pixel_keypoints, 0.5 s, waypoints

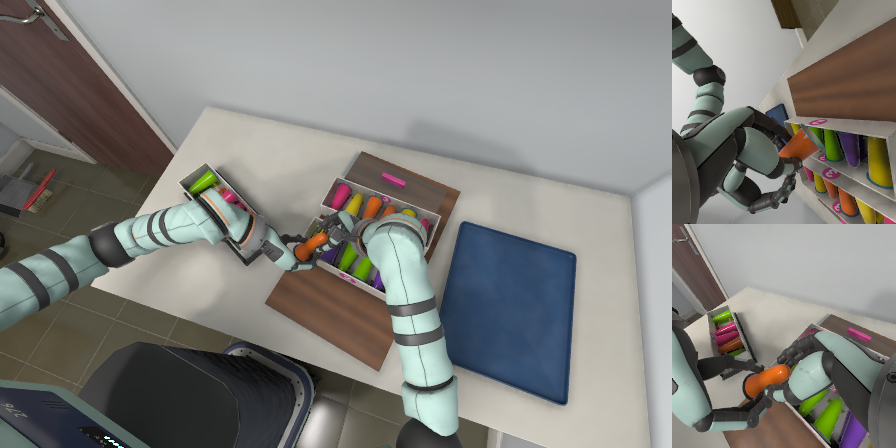R -30 30 614, -68 44 58, 9 -74 67, 33, tips 12 17 104, 18 63 106, 3 63 106. L -57 49 626, 58 -15 80, -51 -84 21, 22, tips 13 -22 104, 18 -56 106, 3 -56 105. Base. Camera 760, -5 -42 -91

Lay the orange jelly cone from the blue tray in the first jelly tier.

R552469452503533453505497462t501497500i500502500m500502500 L411531528451511530458527533t501488497i499508498m500502499 B501499499
